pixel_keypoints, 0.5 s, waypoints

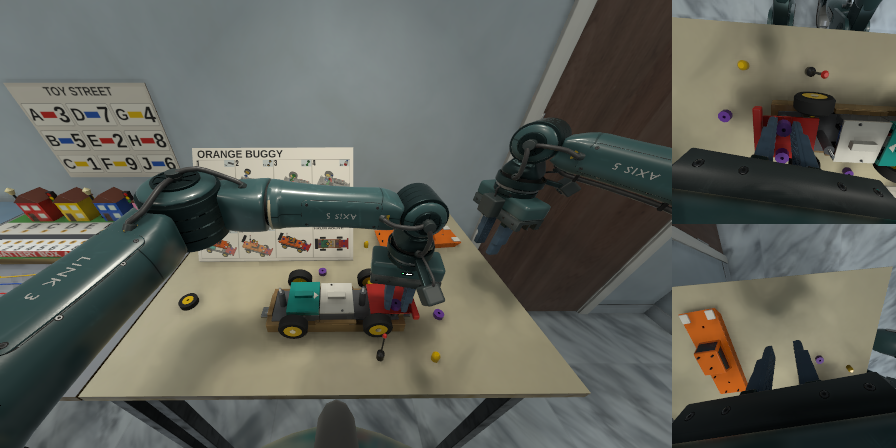R 317 40 471, 0 82 58, 15 57 -81, 27. L 116 152 431, 0 82 57, -99 -9 13, 20. Base. Head 0 35. Camera 437, 0 -82 -57

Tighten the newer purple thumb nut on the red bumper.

R675450500 L569548504553606525562625482 B500500500 E501500
